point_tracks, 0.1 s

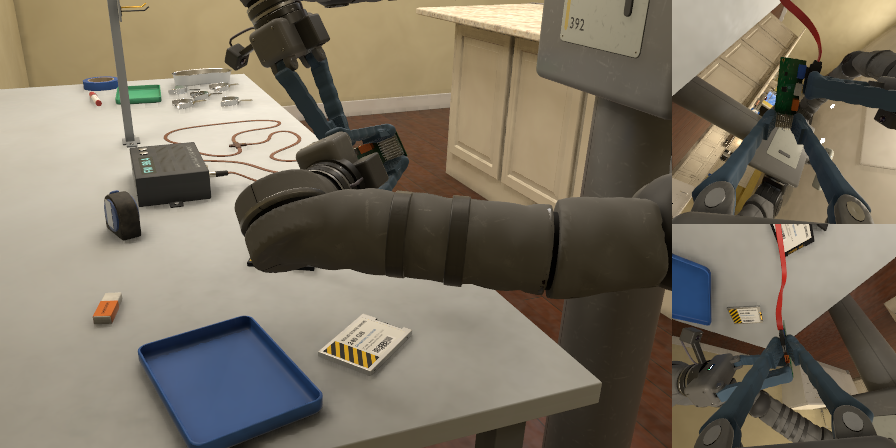R 3 -104 834, 44 88 16, 42 -36 84, 4. L 62 -89 799, 42 -35 84, -41 -90 -17, 25. Camera 439, 0 -92 -40
0: (294.7, 52.9, 0.815)
1: (333.5, 143.3, 0.824)
2: (341.5, 138.3, 0.845)
10: (345.7, 178.9, 0.699)
11: (378.6, 132.8, 0.796)
12: (393.2, 166.5, 0.803)

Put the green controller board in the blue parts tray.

0: (293.4, 58.9, 0.819)
1: (335.6, 146.9, 0.827)
2: (342.2, 142.7, 0.844)
10: (344.8, 176.5, 0.699)
11: (382.1, 138.7, 0.797)
12: (388.2, 154.0, 0.801)
